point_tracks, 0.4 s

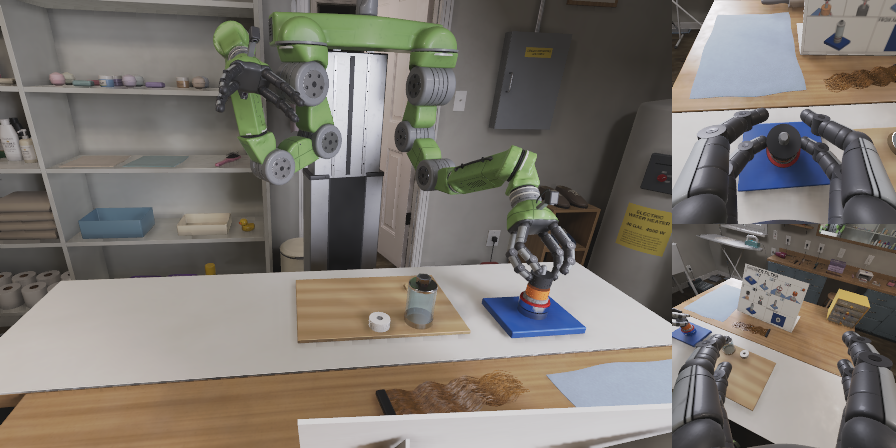R -143 -229 704, 36 73 -58, -86 2 -51, 126, tips 18 -74 147, 18 74 147, -18 74 147, -18 -74 147. L 415 92 732, 2 90 -44, -100 -1 -5, 34, tips 18 25 147, 18 -25 147, -18 -26 147, -18 26 147. Base. Camera 468, 3 -93 -38
0: (246.3, 71.6, 0.774)
1: (295.0, 108.2, 0.742)
2: (221.0, 96.8, 0.667)
3: (0.018, -0.074, 0.147)
4: (0.018, 0.074, 0.147)
5: (-0.018, 0.074, 0.147)
6: (-0.018, -0.074, 0.147)
10: (529.1, 215.9, 0.785)
11: (531.0, 269.6, 0.731)
12: (557.6, 269.6, 0.734)
13: (0.018, 0.025, 0.147)
14: (0.018, -0.025, 0.147)
15: (-0.018, -0.026, 0.147)
16: (-0.018, 0.026, 0.147)
base: (0.000, 0.000, 0.000)

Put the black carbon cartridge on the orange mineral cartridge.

0: (246.3, 71.5, 0.774)
1: (295.1, 108.2, 0.742)
2: (221.1, 96.7, 0.667)
10: (527.9, 218.8, 0.788)
11: (523.5, 272.6, 0.733)
12: (563.1, 272.3, 0.738)
13: (0.018, 0.039, 0.147)
14: (0.018, -0.039, 0.147)
15: (-0.018, -0.037, 0.145)
16: (-0.018, 0.038, 0.146)
